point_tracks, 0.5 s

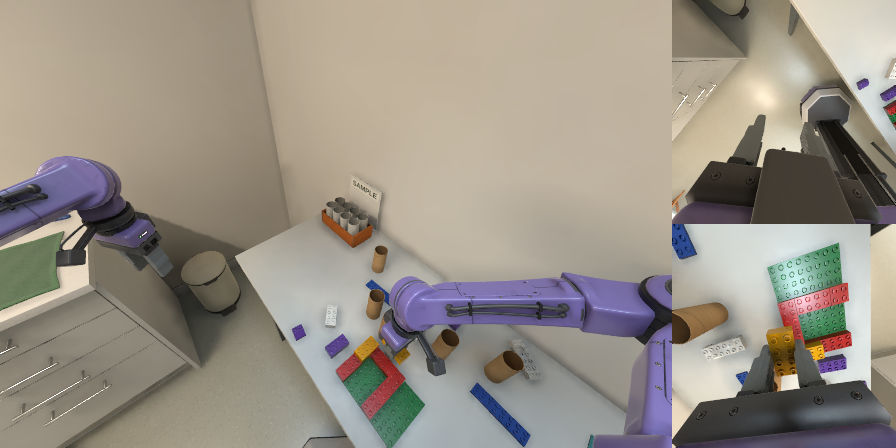R 146 295 564, 1 74 68, -84 37 -40, 30. L -399 90 509, 0 74 68, 97 17 -18, 51. Base. Camera 718, 0 -74 -68
0: (405.3, 323.2, 0.483)
1: (403.1, 339.5, 0.574)
2: (387.7, 351.7, 0.554)
10: (117.0, 224.0, 0.428)
11: (165.5, 267.8, 0.503)
12: (138.3, 261.3, 0.516)
base: (0.000, 0.000, 0.000)

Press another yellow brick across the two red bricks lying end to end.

0: (394.1, 334.4, 0.507)
1: (391.1, 348.5, 0.598)
2: (380.2, 359.4, 0.579)
10: (117.1, 223.9, 0.428)
11: (165.6, 267.8, 0.502)
12: (138.4, 261.3, 0.515)
